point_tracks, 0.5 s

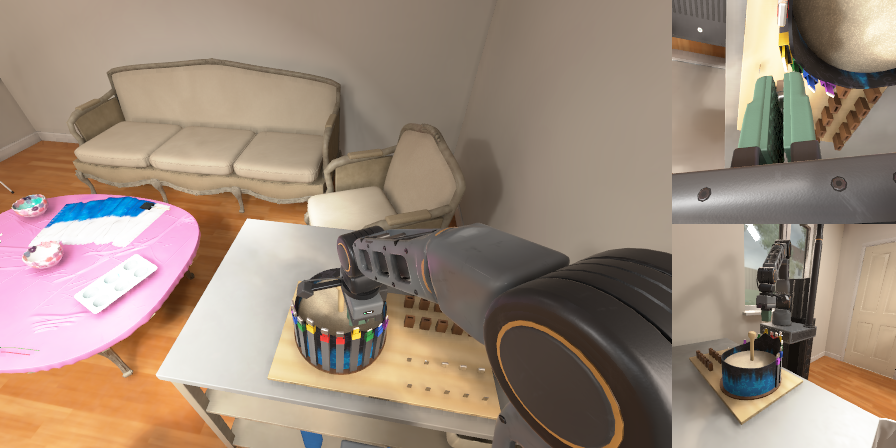R 43 184 618, -1 75 66, -24 -65 73, 5. Base. Camera 1574, 0 -75 -66
0: (360.4, 277.0, 0.538)
1: (358.5, 320.5, 0.609)
2: (354.9, 309.6, 0.627)
base: (0.000, 0.000, 0.000)

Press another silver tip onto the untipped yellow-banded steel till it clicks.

0: (359.5, 286.1, 0.556)
1: (357.4, 326.3, 0.628)
2: (354.6, 317.6, 0.643)
